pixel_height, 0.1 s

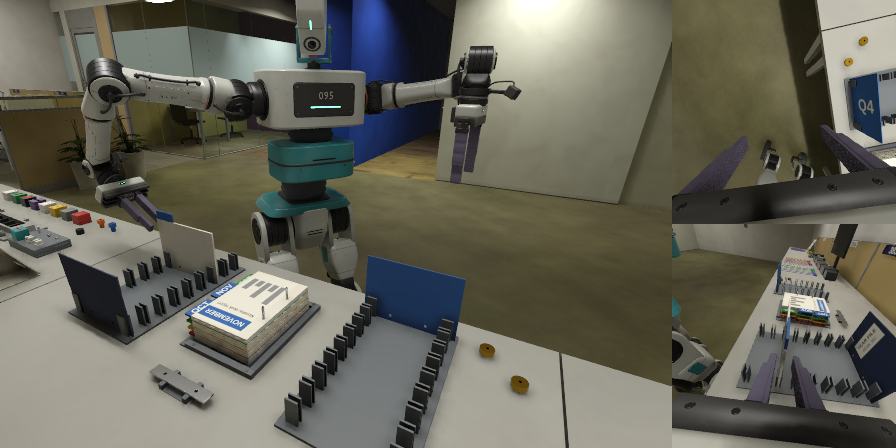R -503 377 913, 75 53 -40, -47 0 -88, 27. L 326 211 877, 0 100 0, -53 0 -85, 128. Base. Camera 512, 0 38 93, 100 -1 0

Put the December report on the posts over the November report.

R159231114500500500500 B500500500
